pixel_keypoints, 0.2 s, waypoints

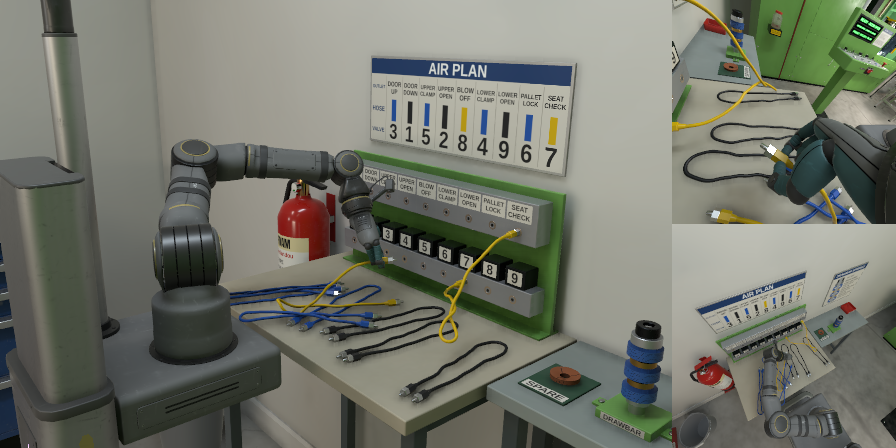R 95 85 1343, 35 85 40, -3 44 -90, 2, tips 15 28 90, 15 48 91, 5 37 53. Base. Camera 1426, 0 -96 -28

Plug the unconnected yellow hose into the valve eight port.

R547477499565550496567554500t503515492i503487492m500500500 B500500500
